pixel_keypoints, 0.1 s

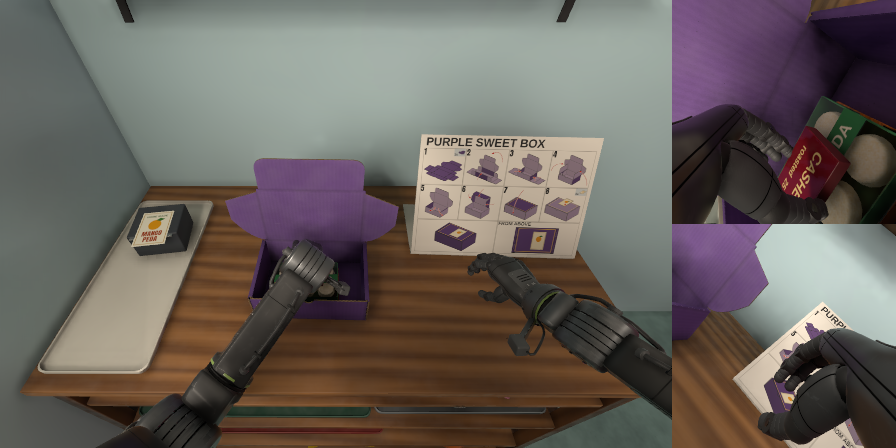R 271 110 602, -15 29 94, -28 -93 24, 30, tips 12 18 105, 18 60 105, 3 61 105, -11 61 102, -23 63 91. L -68 103 718, -29 58 76, -19 74 -64, 49, tips 21 -4 104, 18 -62 107, 3 -70 108, -11 -74 103, -23 -76 91. Base. Camera 1498, 0 -69 -72

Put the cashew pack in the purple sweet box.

R683574507645606506635568506t500500500i500500500m500500500l500501500 L482526503466584510472554496t500490500i500508499m500500500r500499500l500500500 B500500500
